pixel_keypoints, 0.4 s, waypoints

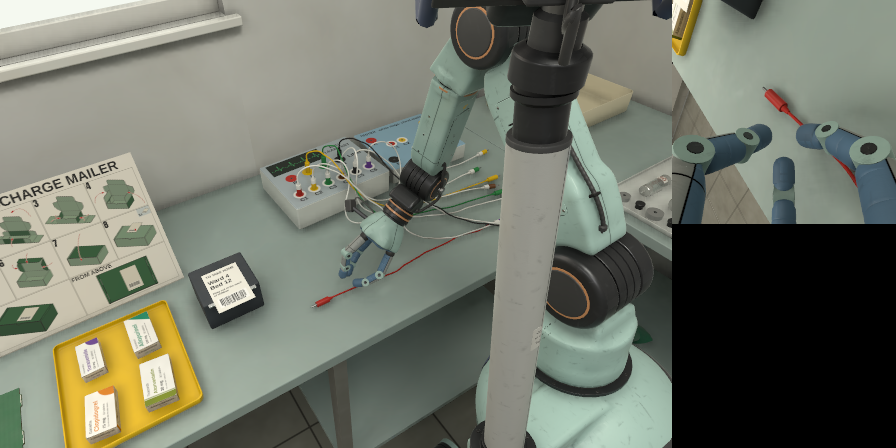R 31 106 992, -57 79 22, 65 28 70, 23, tips 0 -19 146, 17 10 147, -17 10 147. Base. Camera 785, -6 -75 -65

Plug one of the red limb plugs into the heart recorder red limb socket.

R542512499503576502514580497t500504498i494497497m506497497 B500500500
